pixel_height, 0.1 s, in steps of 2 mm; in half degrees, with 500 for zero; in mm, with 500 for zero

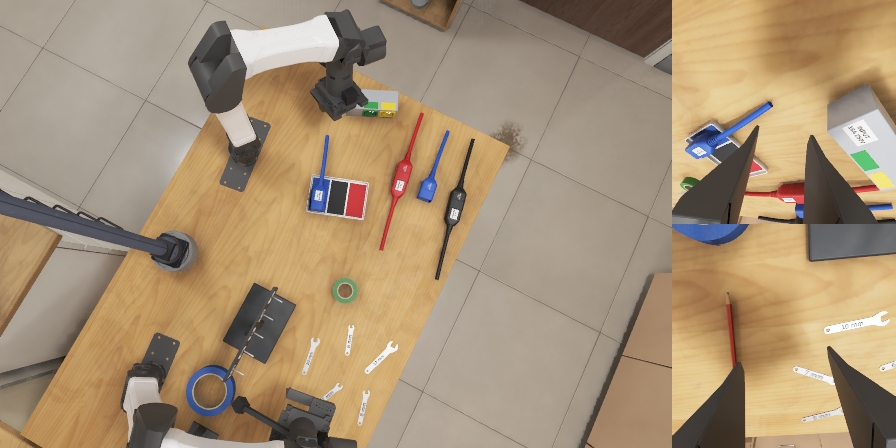R -114 931 -266, -9 100 4, 35 -1 94, 75. L -15 951 436, 1 95 -30, 83 16 53, 44. Camera 1916, 0 99 14, 100 0 0

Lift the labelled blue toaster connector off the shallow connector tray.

L326123482489522494500
